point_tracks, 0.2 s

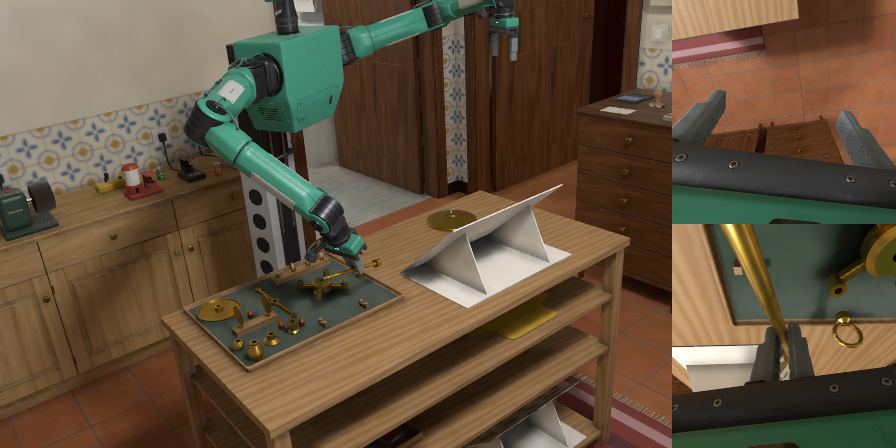R 56 115 1730, 39 67 63, -73 -19 65, 9. L 561 -566 2205, 10 91 40, -28 -36 89, 110. Base. Camera 902, -10 -91 -40
0: (338.4, 236.9, 1.654)
1: (360.4, 268.3, 1.720)
2: (352.0, 265.7, 1.739)
10: (502.9, 16.3, 2.157)
11: (493.3, 50.9, 2.263)
12: (512.9, 56.2, 2.147)
base: (0.000, 0.000, 0.000)

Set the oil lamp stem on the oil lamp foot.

0: (353.6, 215.4, 1.699)
1: (367.6, 250.7, 1.764)
2: (361.1, 249.6, 1.775)
10: (503.0, 16.4, 2.157)
11: (493.3, 51.0, 2.263)
12: (512.9, 56.3, 2.147)
